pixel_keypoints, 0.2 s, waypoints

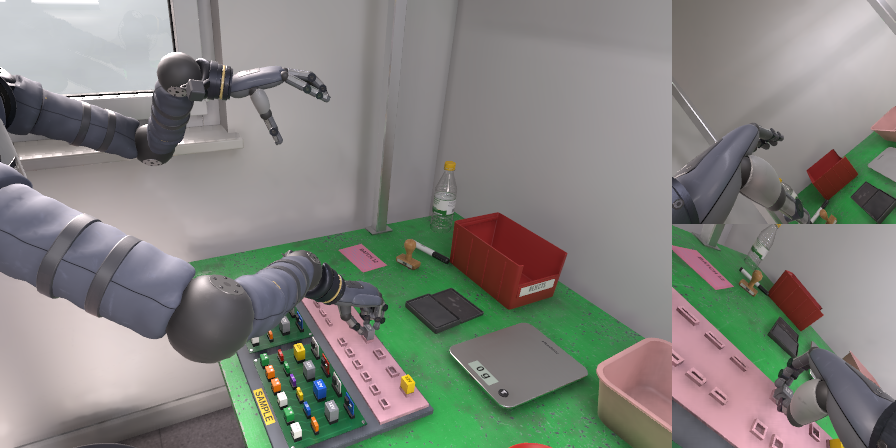R 57 208 957, 19 87 45, 84 -38 38, 12, tips 11 37 122, 23 58 124, 6 71 128, -11 43 56, -22 42 51. L -66 -198 875, 63 62 47, -75 64 16, 96, tips 15 12 123, 21 -106 124, 4 -106 125, -13 -107 122, -28 -104 102. Base. Camera 1421, 3 -89 -46

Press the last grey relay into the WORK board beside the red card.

R518578500519657498536643502t503490502i500506501m500497498r500499503l500499503 L418265500
